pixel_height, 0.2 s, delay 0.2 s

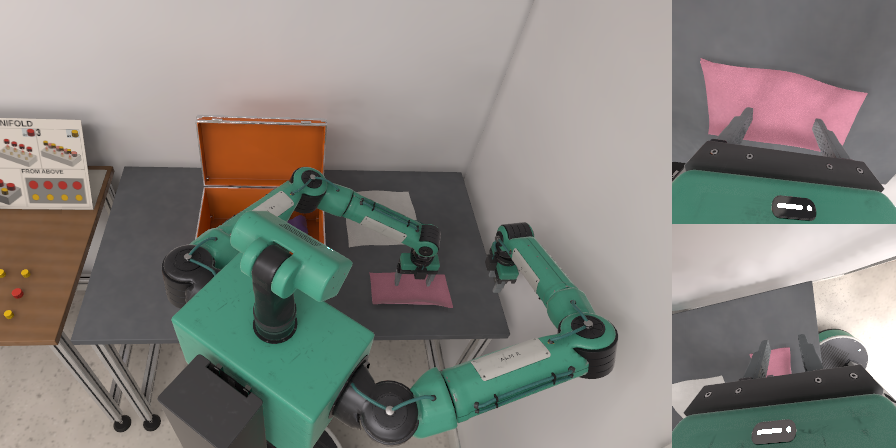R 548 1163 780, 8 100 1, 1 1 -100, 42. L 339 1288 849, 0 100 -1, 100 0 3, 89. Base. Camera 1329, 6 77 64, 100 -8 0

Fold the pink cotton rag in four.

R494280165 L410285014500500500500 B500500500
